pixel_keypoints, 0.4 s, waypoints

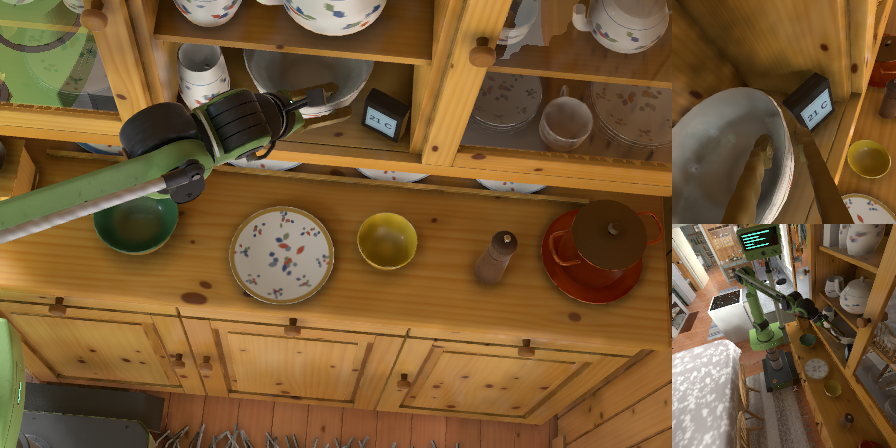R -2 -191 1488, 52 -22 83, 50 86 -8, 25. Camera 1727, 5 -38 -92

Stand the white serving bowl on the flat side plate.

R456331500489293500507340500
